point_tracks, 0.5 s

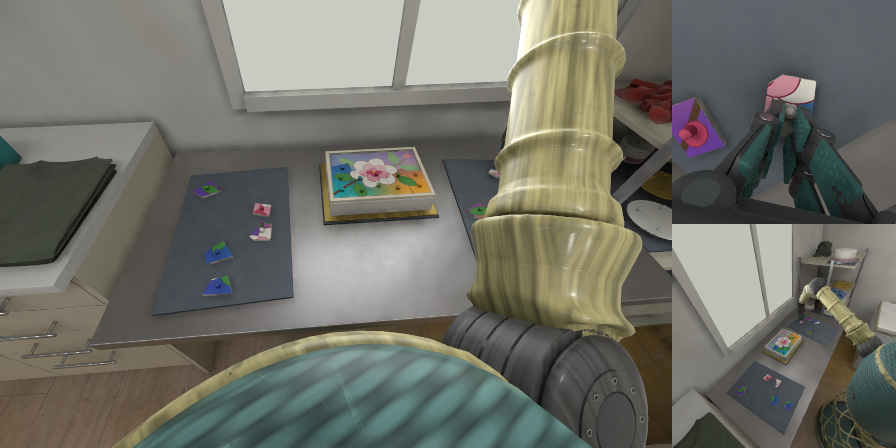R 568 -203 960, 1 64 77, -58 -62 53, 11. Base. Head -32 50. Camera 1430, 0 -64 -77
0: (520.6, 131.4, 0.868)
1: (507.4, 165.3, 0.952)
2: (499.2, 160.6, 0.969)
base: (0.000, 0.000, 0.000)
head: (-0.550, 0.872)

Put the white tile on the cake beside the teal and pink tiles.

0: (522.1, 102.4, 0.797)
1: (507.5, 141.5, 0.882)
2: (498.9, 137.5, 0.896)
